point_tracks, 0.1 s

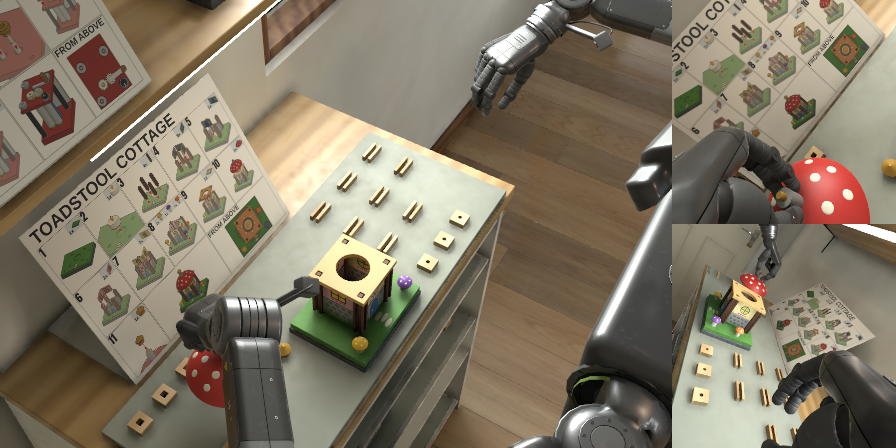R 275 -209 1460, -26 75 61, -80 18 -57, 32, tips 15 24 124, 24 71 125, 7 70 125, -10 41 66, -22 39 59. L -156 176 1186, 0 65 76, 61 60 -52, 10, tips 15 -32 124, 24 -58 125, 6 -58 125, -9 -40 60, -21 -39 54. Base. Camera 2014, 0 -65 -76
0: (520.0, 42.4, 1.387)
1: (503.3, 101.6, 1.475)
2: (482.5, 104.7, 1.445)
3: (0.015, 0.024, 0.124)
4: (0.024, 0.071, 0.125)
5: (0.007, 0.070, 0.125)
6: (-0.010, 0.041, 0.066)
7: (-0.022, 0.039, 0.059)
10: (215.7, 298.1, 1.095)
11: (230.8, 354.9, 1.179)
12: (219.3, 340.4, 1.194)
13: (0.015, -0.032, 0.124)
14: (0.024, -0.058, 0.125)
15: (0.006, -0.058, 0.125)
16: (-0.009, -0.040, 0.060)
17: (-0.021, -0.039, 0.054)
base: (0.000, 0.000, 0.000)

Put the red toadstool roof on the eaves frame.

3: (0.016, 0.023, 0.124)
6: (-0.010, 0.040, 0.065)
7: (-0.021, 0.039, 0.059)
10: (238.2, 265.2, 1.085)
11: (249.9, 322.6, 1.170)
12: (242.1, 313.1, 1.181)
13: (0.016, -0.043, 0.120)
14: (0.023, -0.052, 0.123)
15: (0.006, -0.051, 0.123)
16: (-0.009, -0.041, 0.057)
17: (-0.021, -0.040, 0.052)
